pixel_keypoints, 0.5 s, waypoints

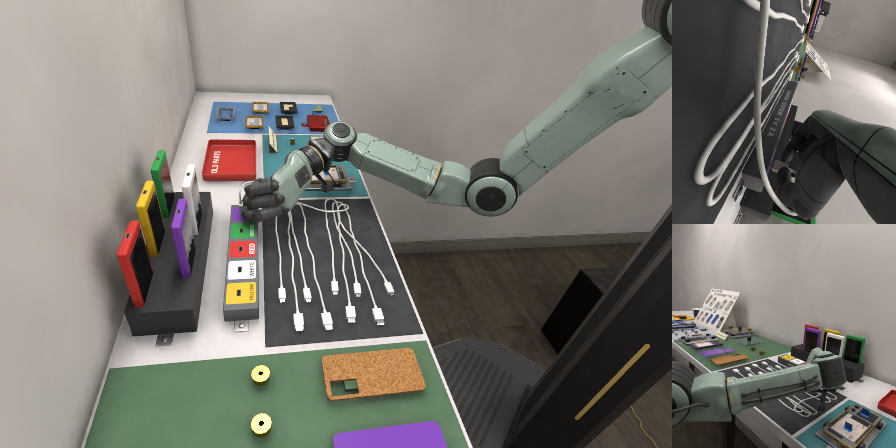R -197 -35 805, -95 28 10, 8 56 -82, 2, tips 20 40 130, 24 69 132, 8 54 76, -13 51 67. Base. Camera 532, 9 -79 -61

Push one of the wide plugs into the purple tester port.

R459453506405475503404481509t506528483i506475482m500501499r500501500 B500500500
